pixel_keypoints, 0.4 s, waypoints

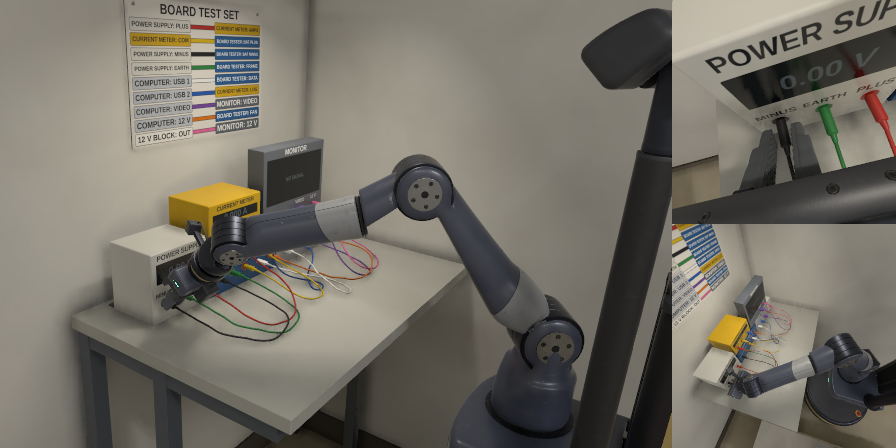R -319 150 1116, -62 54 57, 53 -24 81, 17. Base. Camera 569, 6 -95 -32

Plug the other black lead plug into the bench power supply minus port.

R384537463341594458364580473
